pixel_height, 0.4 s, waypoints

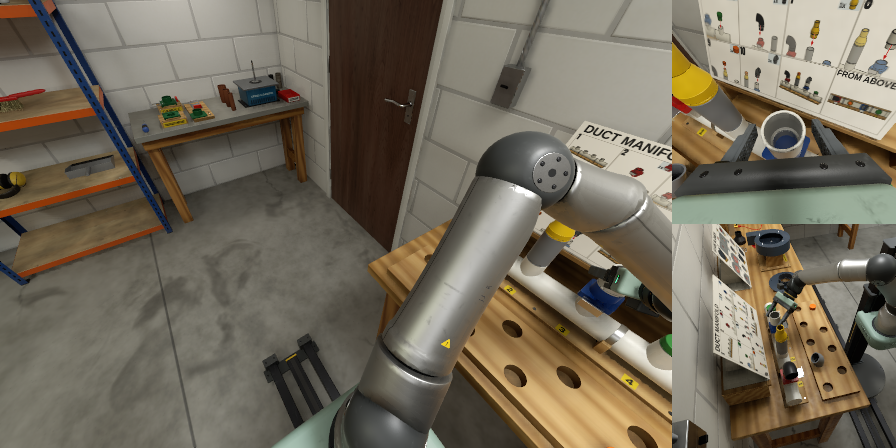R 615 487 350, 35 61 71, 89 0 -45, 78. Base. Camera 645, 0 68 73, 100 0 0

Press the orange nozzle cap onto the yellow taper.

R620283160500500500500 B500500500
